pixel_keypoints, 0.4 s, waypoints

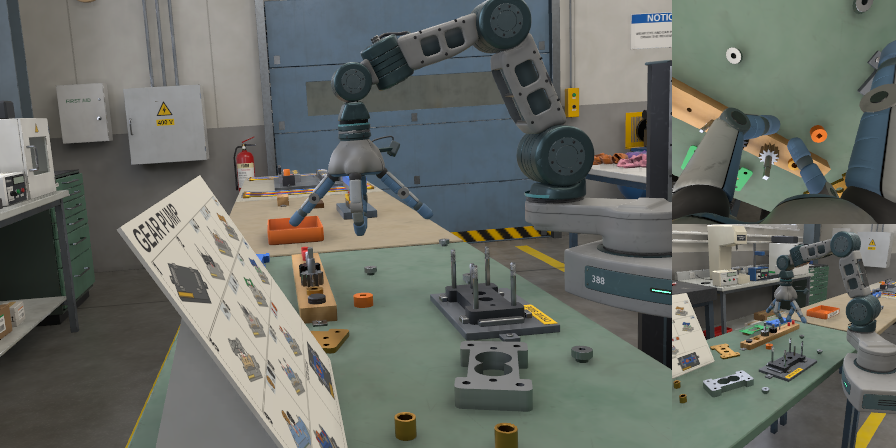R 46 2 1247, 7 98 16, -12 16 -98, 20, tips 0 -20 157, 124 0 138, 0 20 157, -124 0 138. Base. Camera 1177, -6 -99 -16

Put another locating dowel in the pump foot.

R466429576473514576467520575t500500500i500500500m500500500r500500499 B500500500
